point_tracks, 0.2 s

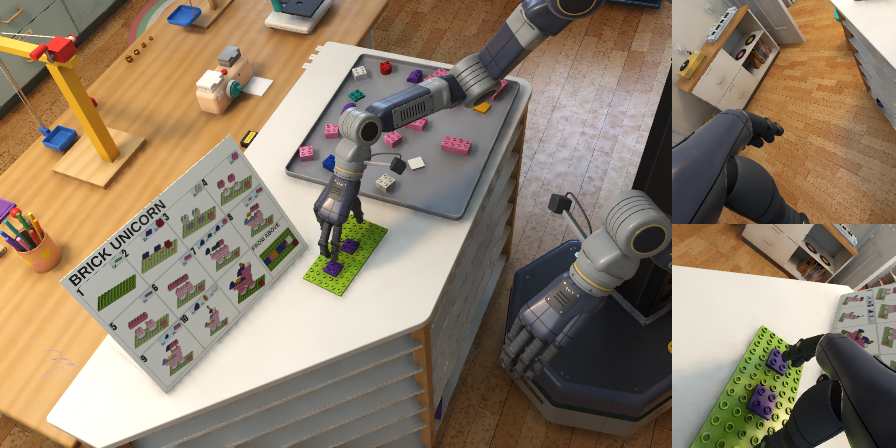R 20 25 1387, 11 65 75, -55 67 -50, 96, tips 15 -8 124, 24 102 125, 6 103 125, -10 41 66, -22 39 60. L 302 170 977, 14 62 78, 86 -46 22, 96, tips 15 12 123, 21 -106 124, 4 -106 125, -13 -107 122, -28 -104 102. Base. Camera 1139, -14 -62 -78
0: (338.7, 196.0, 1.297)
1: (359.4, 216.8, 1.416)
2: (329.5, 254.0, 1.358)
3: (0.015, -0.008, 0.124)
4: (0.024, 0.102, 0.125)
5: (0.006, 0.103, 0.125)
6: (-0.010, 0.041, 0.066)
7: (-0.022, 0.039, 0.060)
10: (548.0, 294.8, 0.884)
11: (569.5, 318.5, 0.989)
12: (507.3, 357.8, 0.964)
13: (0.015, 0.012, 0.123)
14: (0.021, -0.106, 0.124)
15: (0.004, -0.106, 0.125)
16: (-0.013, -0.107, 0.122)
17: (-0.028, -0.104, 0.102)
base: (0.000, 0.000, 0.000)

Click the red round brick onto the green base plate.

0: (339.7, 183.5, 1.297)
1: (358.1, 209.5, 1.409)
2: (332.8, 237.5, 1.365)
3: (0.015, 0.005, 0.124)
4: (0.024, 0.088, 0.125)
5: (0.006, 0.091, 0.125)
6: (-0.010, 0.040, 0.066)
7: (-0.021, 0.039, 0.060)
10: (548.1, 294.8, 0.884)
11: (569.5, 318.5, 0.989)
12: (507.4, 357.7, 0.964)
